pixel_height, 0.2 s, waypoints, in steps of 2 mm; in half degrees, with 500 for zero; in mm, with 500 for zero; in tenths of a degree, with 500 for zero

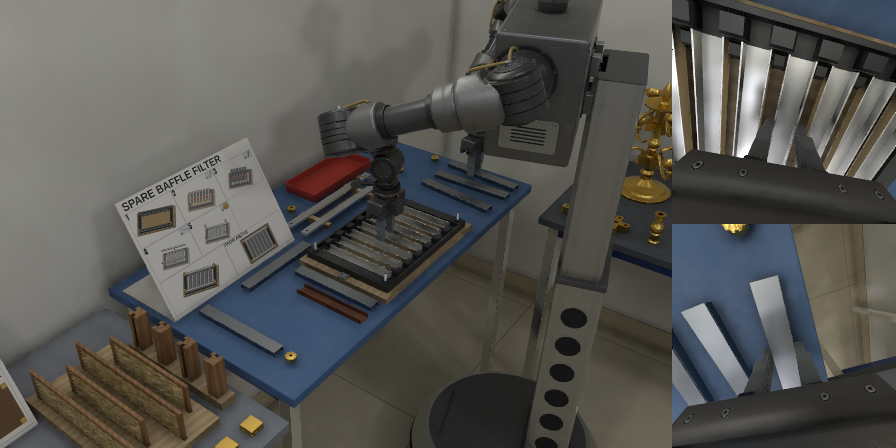R 416 1083 1980, 0 100 0, 69 0 73, 29. L 119 1064 1599, 0 100 0, 62 0 79, 29. Base. Camera 1949, -1 54 84, 100 1 0

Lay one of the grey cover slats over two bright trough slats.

R473169433500500500471 L384233443500500500515 B500500500
